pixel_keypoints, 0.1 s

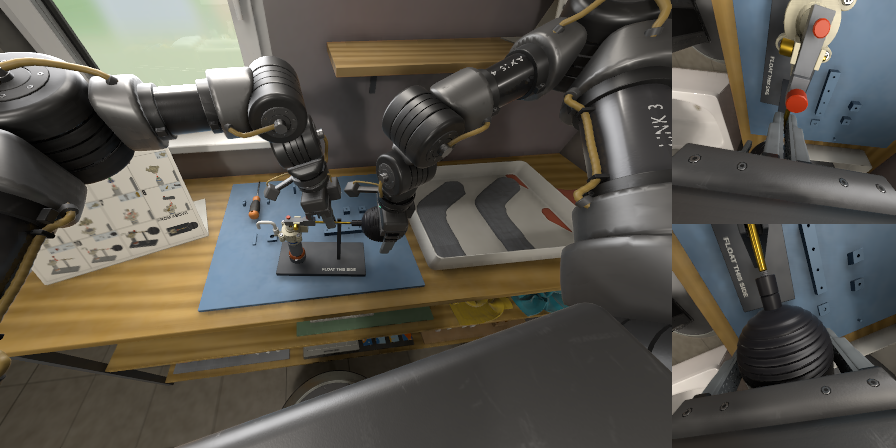R 114 15 549, 0 51 86, 1 -86 51, 95. L -13 -6 527, 26 63 73, 1 -76 65, 4. Base. Head -16 50. Camera 1401, 0 -65 -76

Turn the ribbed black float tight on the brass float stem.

R556454500548534497543469503 L477437500494491496494499505 B500500500
